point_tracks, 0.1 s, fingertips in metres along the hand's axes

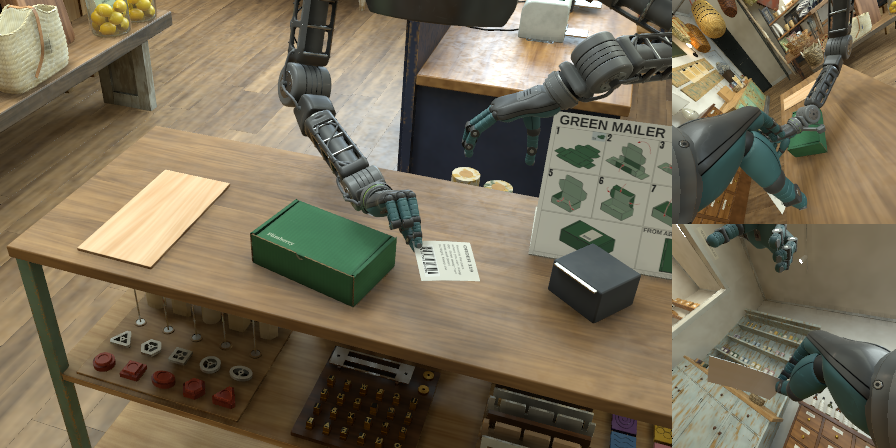R 138 33 1276, 26 83 -49, 13 -54 -83, 0, tips 15 41 124, 17 52 125, 7 44 63, -10 42 56. L 284 -126 1282, -15 81 57, 97 22 -5, 91, tips 16 7 124, 21 -98 126, 4 -100 125, -12 -100 122. Base. Camera 1776, 1 -82 -57
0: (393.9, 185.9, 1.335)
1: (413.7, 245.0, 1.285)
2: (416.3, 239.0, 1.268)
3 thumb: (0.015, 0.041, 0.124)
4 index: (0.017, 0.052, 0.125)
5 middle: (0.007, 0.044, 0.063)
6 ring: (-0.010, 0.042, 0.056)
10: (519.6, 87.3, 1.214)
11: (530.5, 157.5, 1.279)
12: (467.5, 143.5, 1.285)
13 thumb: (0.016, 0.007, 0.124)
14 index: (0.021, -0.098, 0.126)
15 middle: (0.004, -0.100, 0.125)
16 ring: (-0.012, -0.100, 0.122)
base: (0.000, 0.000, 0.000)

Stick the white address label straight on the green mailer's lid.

0: (363.1, 180.6, 1.355)
1: (389.7, 236.3, 1.307)
2: (392.6, 230.0, 1.291)
3 thumb: (0.016, 0.050, 0.120)
4 index: (0.018, 0.041, 0.121)
5 middle: (0.006, 0.044, 0.063)
10: (488.8, 102.5, 1.240)
11: (497.2, 170.3, 1.302)
12: (446.6, 157.8, 1.314)
13 thumb: (0.015, -0.006, 0.124)
14 index: (0.021, -0.087, 0.126)
15 middle: (0.004, -0.089, 0.125)
16 ring: (-0.013, -0.089, 0.122)
